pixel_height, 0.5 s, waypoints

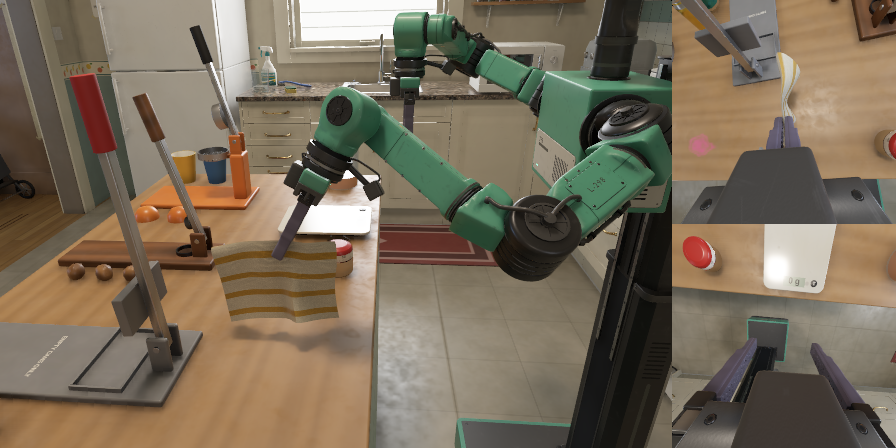R 153 265 1054, 0 100 0, 10 0 99, 80. L -93 331 653, -48 87 -8, 12 15 98, 3. Camera 485, -1 41 91, 100 2 0

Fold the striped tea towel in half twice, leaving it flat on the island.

R406139220500500500500 L304226158500497499503
